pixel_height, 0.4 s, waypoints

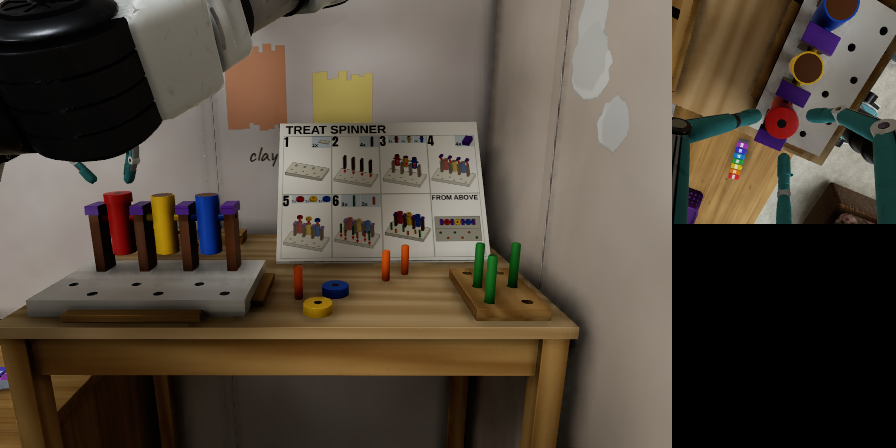R -365 96 738, 1 100 -1, -9 -1 -100, 57, tips 0 -35 200, 30 17 200, -30 17 200. Camera 287, 0 24 97, 100 1 0

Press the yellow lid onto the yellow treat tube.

R145164209500500500501t500500500i500500500m500500500
